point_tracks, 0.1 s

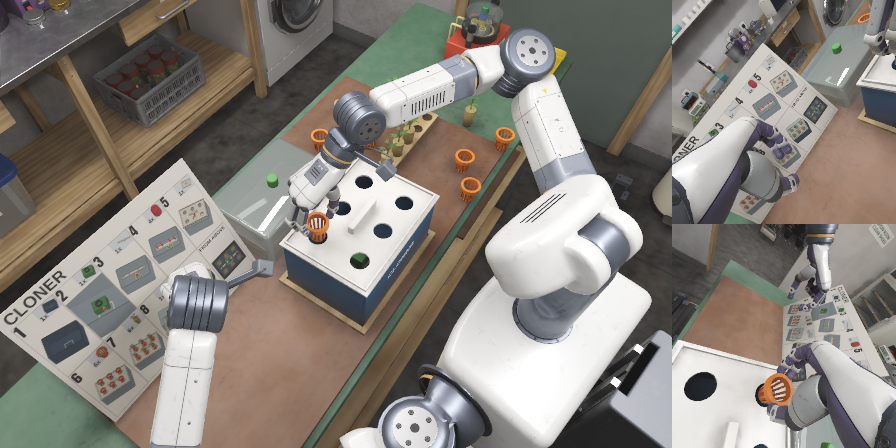R -37 -6 979, 1 57 82, -82 48 -33, 41, tips 15 18 124, 24 74 125, 6 74 125, -10 42 56, -22 41 51. L -218 141 882, 2 59 81, 52 68 -51, 28, tips 15 -25 125, 23 -69 125, 7 -68 125, -10 -40 66, -21 -39 59. Base. Camera 1022, -1 -57 -82
0: (313.3, 179.5, 0.880)
1: (329.0, 212.3, 0.988)
2: (302.4, 227.5, 0.969)
3: (0.015, 0.018, 0.124)
4: (0.024, 0.074, 0.125)
5: (0.006, 0.074, 0.125)
6: (-0.010, 0.042, 0.056)
7: (-0.022, 0.041, 0.051)
10: (191.3, 268.7, 0.785)
11: (213.9, 315.7, 0.870)
12: (202.8, 294.1, 0.895)
13: (0.015, -0.025, 0.125)
14: (0.023, -0.069, 0.125)
15: (0.007, -0.068, 0.125)
16: (-0.010, -0.040, 0.066)
17: (-0.021, -0.039, 0.059)
base: (0.000, 0.000, 0.000)

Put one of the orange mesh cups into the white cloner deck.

0: (314.1, 188.7, 0.900)
1: (326.3, 221.7, 1.006)
2: (306.6, 233.0, 0.991)
3: (0.016, 0.026, 0.124)
4: (0.023, 0.070, 0.124)
5: (0.006, 0.070, 0.124)
7: (-0.021, 0.040, 0.052)
10: (191.4, 268.7, 0.785)
11: (214.0, 315.7, 0.870)
12: (202.9, 294.2, 0.895)
14: (0.023, -0.068, 0.125)
15: (0.007, -0.069, 0.125)
17: (-0.021, -0.039, 0.060)
